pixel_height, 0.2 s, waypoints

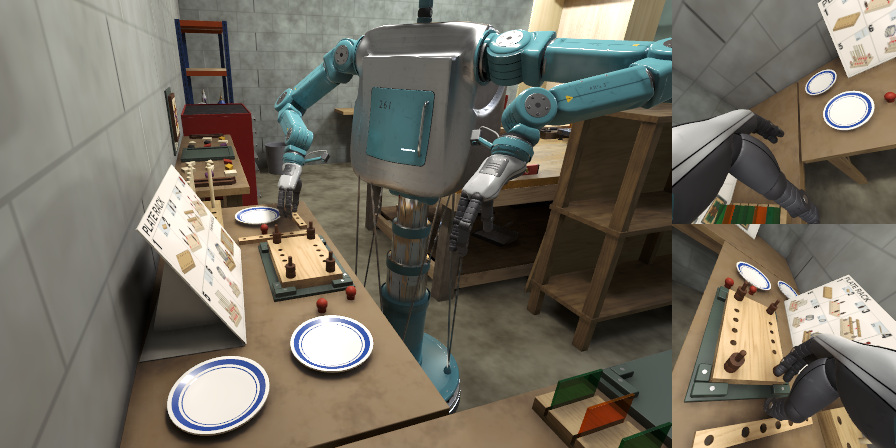R -127 412 1059, 0 100 -1, -31 -1 -95, 35, tips 15 22 124, 24 72 126, 6 72 125. L 240 274 601, 0 100 0, 69 0 72, 96, tips 15 12 123, 21 -106 124, 4 -106 125. Base. Camera 516, 0 39 92, 100 -1 0

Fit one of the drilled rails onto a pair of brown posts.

R286211101501482499499t500500500i500500500 L473234243
